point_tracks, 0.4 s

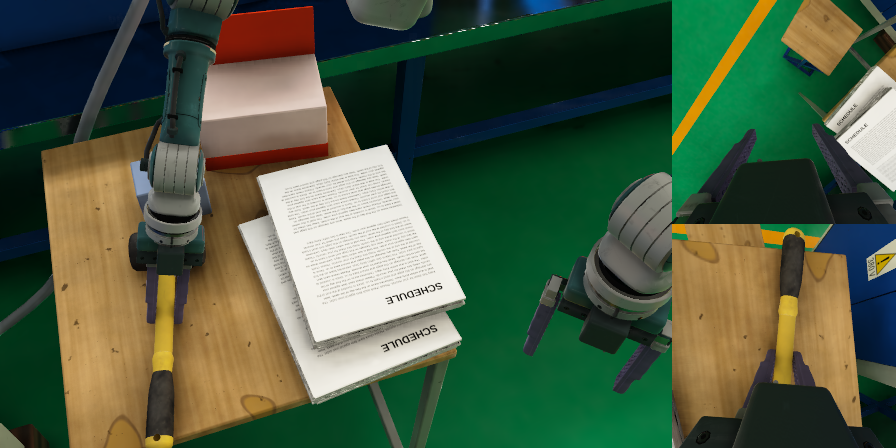R -232 122 945, -19 82 54, -97 -6 -26, 24. L 240 137 693, 0 61 80, -89 -36 28, 80. Camera 848, 0 -61 -80
0: (169.9, 241.4, 0.880)
1: (180.6, 312.9, 0.951)
2: (147.4, 312.1, 0.940)
10: (613.9, 297.8, 0.598)
11: (527.4, 340.2, 0.707)
12: (626.6, 381.4, 0.679)

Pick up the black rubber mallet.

0: (169.7, 239.4, 0.876)
1: (171.7, 311.1, 0.943)
2: (156.3, 310.7, 0.938)
